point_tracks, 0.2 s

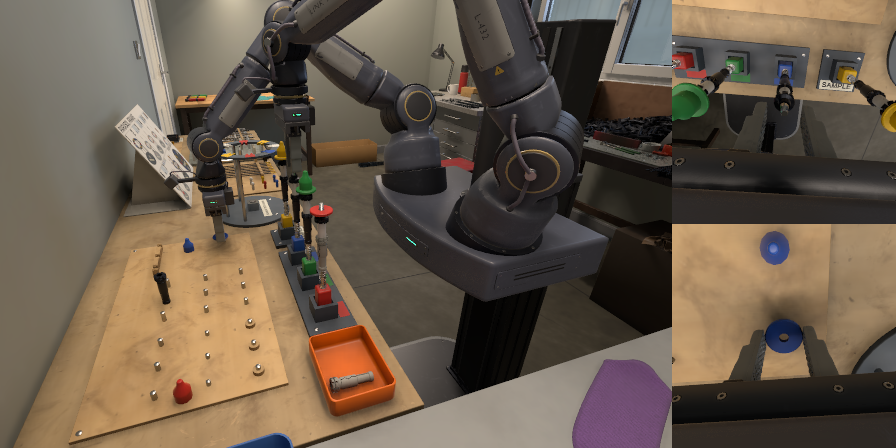R -291 22 911, 1 90 45, -32 -42 85, 37. L -87 -125 750, 1 89 45, -32 -42 85, 33. Base. Camera 1230, 0 -89 -45
0: (211.4, 187.0, 0.857)
1: (219.6, 237.1, 0.887)
2: (218.4, 227.0, 0.935)
10: (289.2, 101.7, 0.697)
11: (290.1, 158.8, 0.773)
12: (295.7, 166.1, 0.728)
base: (0.000, 0.000, 0.000)

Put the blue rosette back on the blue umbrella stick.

0: (212.8, 172.2, 0.836)
1: (221.1, 223.7, 0.867)
2: (219.9, 214.6, 0.913)
10: (288.9, 86.2, 0.662)
11: (289.4, 147.4, 0.740)
12: (295.6, 154.7, 0.692)
